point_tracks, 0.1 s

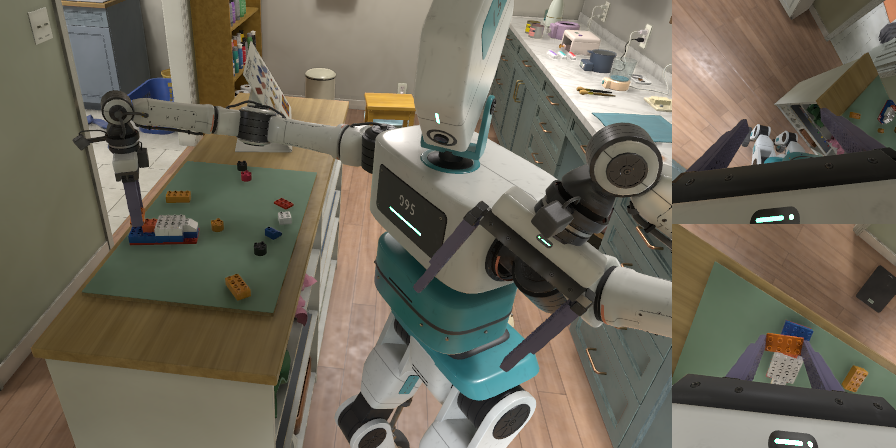R -470 -25 1258, -3 85 53, -29 -51 81, 63. L 162 119 663, -47 71 53, -72 -65 24, 128. Base. Camera 770, 4 -84 -53
0: (127.4, 166.3, 1.195)
1: (136.0, 221.2, 1.225)
2: (136.5, 203.8, 1.292)
10: (529.0, 253.3, 0.600)
11: (420.6, 278.4, 0.681)
12: (512.9, 361.3, 0.645)
base: (0.000, 0.000, 0.000)

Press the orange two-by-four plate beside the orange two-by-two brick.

0: (124.9, 167.5, 1.217)
1: (131.0, 220.4, 1.251)
2: (136.1, 204.9, 1.311)
10: (528.8, 253.5, 0.600)
11: (420.4, 278.6, 0.681)
12: (512.8, 361.5, 0.645)
